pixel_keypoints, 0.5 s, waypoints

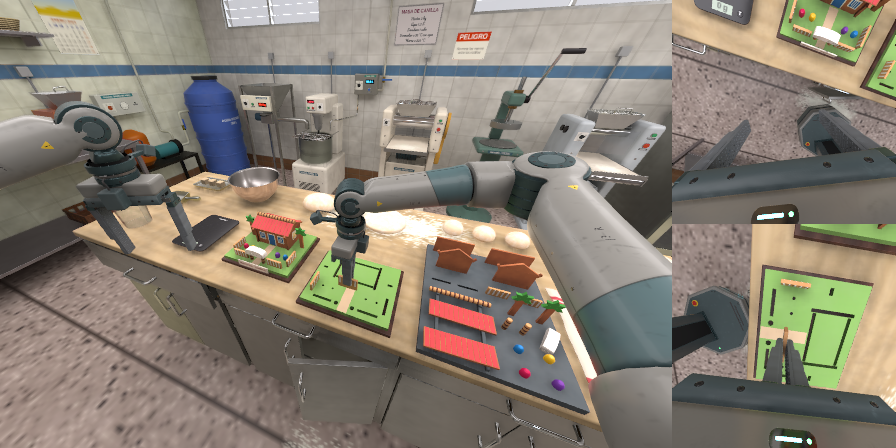R 34 156 635, 0 82 57, 37 -53 76, 6. L -410 50 520, 0 82 57, 100 -5 7, 128. Base. Camera 593, 0 -82 -58

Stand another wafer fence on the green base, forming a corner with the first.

R483547519484596522486590512 L298463500357528500290533500 B500500500
